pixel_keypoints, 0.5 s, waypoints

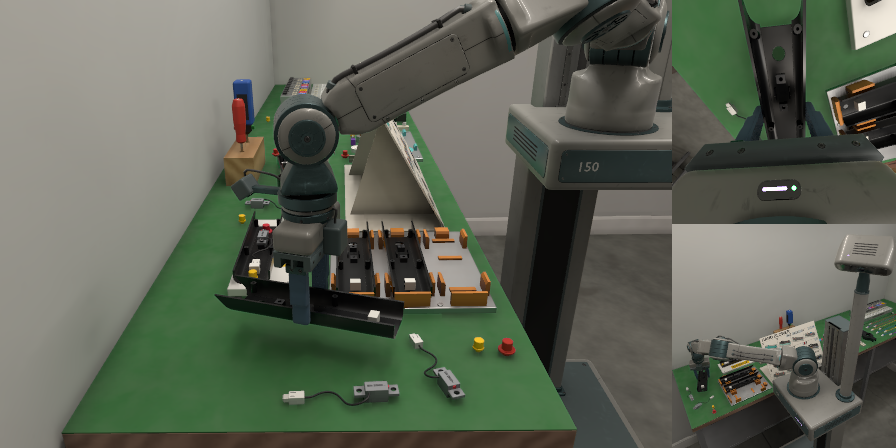R -32 99 709, 1 92 40, 32 -38 87, 57. Base. Camera 446, -1 -91 -40

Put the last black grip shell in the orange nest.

R546437609527566626560545581 B500500500
